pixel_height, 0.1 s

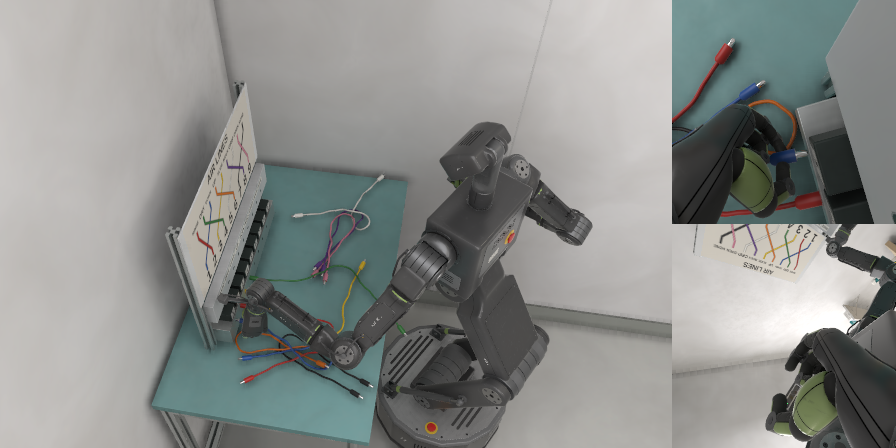R 379 1428 1432, -19 -98 2, -84 15 -51, 17, tips 17 24 107, 17 69 108, 6 44 74, -10 40 66, -21 39 59. L -308 1702 1029, -28 75 60, 2 -62 79, 1, tips 15 -35 105, 18 -57 109, 7 -45 63, -10 -43 56, -22 -42 51. Base. Camera 1746, -1 77 64, 100 2 0

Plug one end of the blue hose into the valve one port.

R462163318500500500501t500500500i500501500m500500500r500500500l500500500 L244320045500500500499t507474483i507526479m500500500r500499499l501500499 B500500500
